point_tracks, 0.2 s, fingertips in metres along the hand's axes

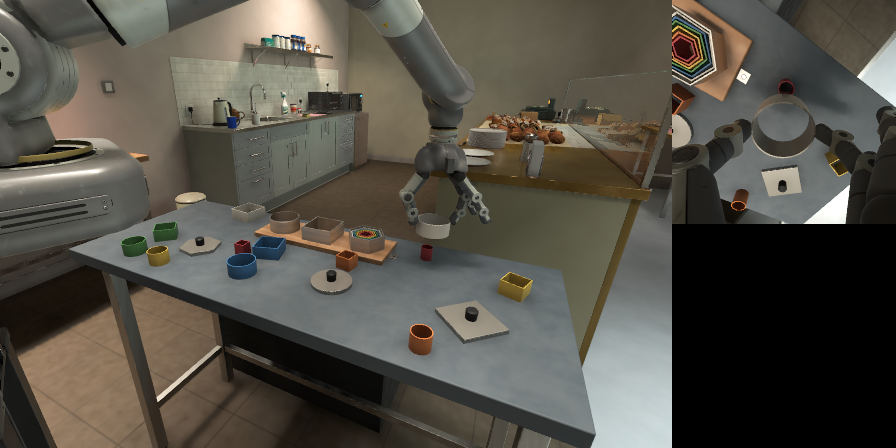R 234 -18 820, 1 92 38, 100 -3 5, 73, tips 0 -50 176, 30 111 168, 0 46 178, -30 111 167. Base. Camera 1271, 0 -93 -38
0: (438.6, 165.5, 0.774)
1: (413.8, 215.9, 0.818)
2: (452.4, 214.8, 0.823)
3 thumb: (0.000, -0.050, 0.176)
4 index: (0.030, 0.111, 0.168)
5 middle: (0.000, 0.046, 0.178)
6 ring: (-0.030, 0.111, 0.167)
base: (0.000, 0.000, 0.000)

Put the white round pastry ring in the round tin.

0: (415.3, 163.0, 0.797)
1: (395.1, 212.0, 0.841)
2: (426.7, 211.3, 0.845)
3 thumb: (0.000, -0.047, 0.176)
5 middle: (0.000, 0.042, 0.177)
6 ring: (-0.030, 0.110, 0.168)
base: (0.000, 0.000, -0.001)
